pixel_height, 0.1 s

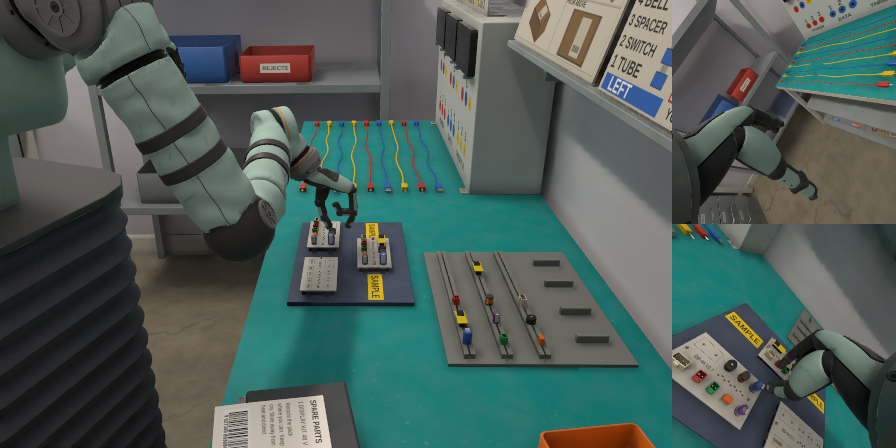R -2 448 975, 4 100 0, 100 -4 -2, 12, tips 13 21 104, 13 56 105, 5 37 62. L -361 255 1284, 0 100 0, -38 0 -92, 81, tips 13 10 103, 18 -89 104, 3 -89 105. Base. Camera 511, -1 42 91, 100 2 0

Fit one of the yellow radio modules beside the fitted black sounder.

R361222069500500500499t500501500i500501500m500500500 L168081255 B500500500
